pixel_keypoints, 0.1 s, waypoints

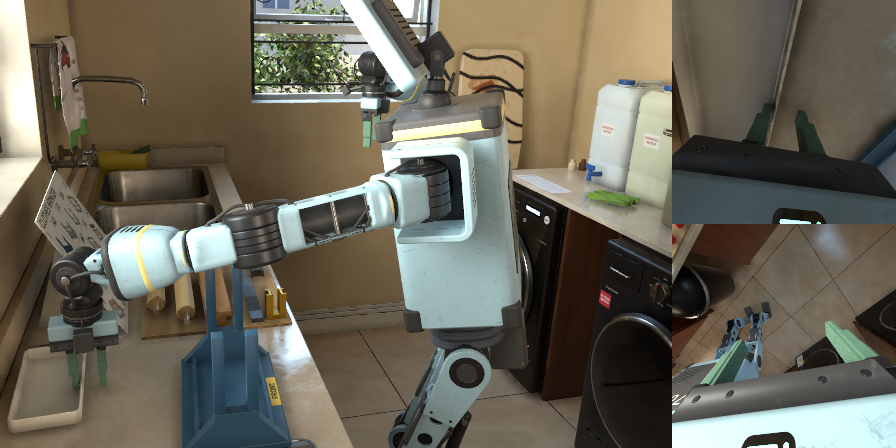R 102 -242 1865, -2 95 31, 26 -30 92, 110. L -442 279 1170, -2 95 30, 95 -7 31, 34. Base. Camera 666, 3 -95 -31

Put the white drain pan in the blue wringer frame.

R536309500530378500539366500 L248639500270727500238733500 B500500500
